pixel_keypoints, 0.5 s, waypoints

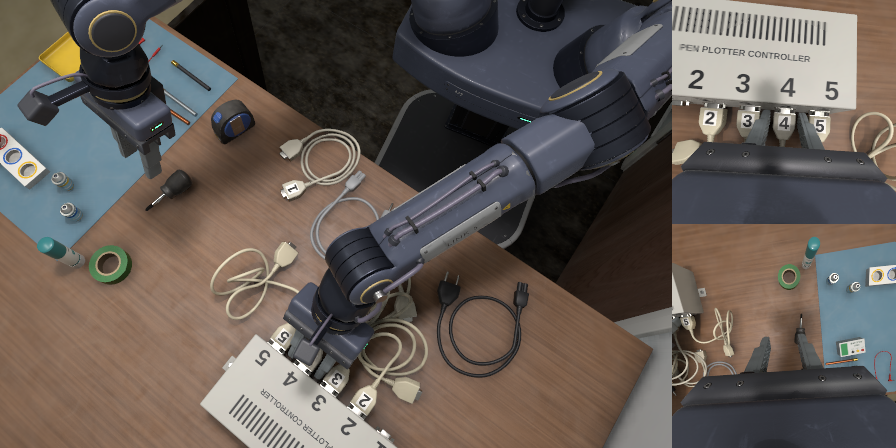R -261 -88 635, -17 51 84, -76 -61 22, 39. L -40 200 704, -31 68 67, -80 -57 21, 39. Camera 771, 0 -34 -94

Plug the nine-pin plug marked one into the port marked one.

R260256525 L500586421456638436490683433
